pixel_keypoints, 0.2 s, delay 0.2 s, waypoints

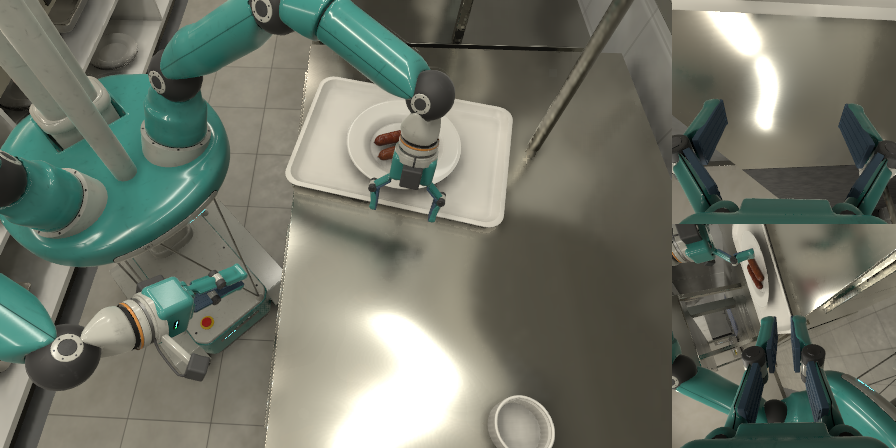R -154 83 654, 65 -28 70, -35 71 61, 12. L 122 -22 806, -7 72 69, 97 22 -13, 96. Camera 778, -1 -48 -87

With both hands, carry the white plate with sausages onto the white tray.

R322633502399571500395591500 L578388451598483456533463456
